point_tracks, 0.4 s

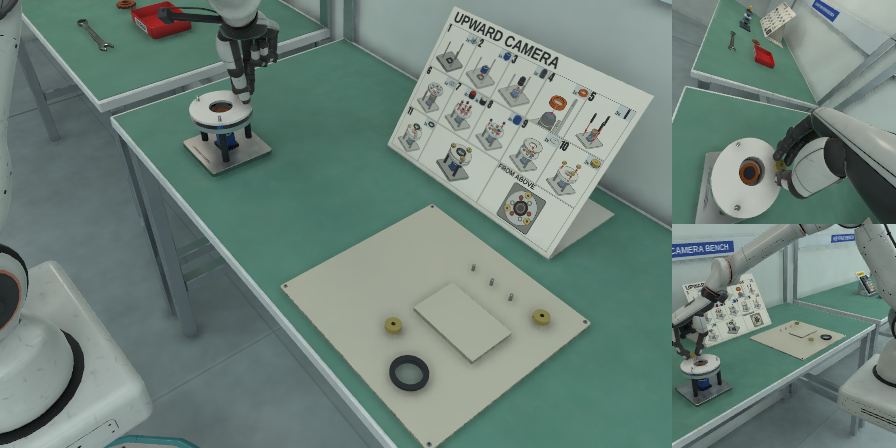R -188 -269 1176, 0 74 68, -3 -68 74, 12, tips 15 49 176, 34 81 178, 8 84 178, -14 61 79, -31 60 72. Camera 720, 0 -73 -68
0: (234.2, 31.0, 1.095)
1: (240.4, 92.5, 1.164)
2: (241.8, 84.4, 1.188)
3: (0.015, 0.049, 0.176)
4: (0.034, 0.081, 0.178)
5: (0.008, 0.084, 0.178)
6: (-0.014, 0.061, 0.079)
7: (-0.031, 0.060, 0.072)

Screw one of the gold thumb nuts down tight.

0: (234.3, 31.4, 1.096)
1: (240.7, 91.4, 1.170)
2: (242.7, 86.2, 1.185)
3: (0.032, 0.091, 0.158)
4: (0.029, 0.061, 0.170)
5: (0.007, 0.064, 0.168)
6: (-0.015, 0.061, 0.079)
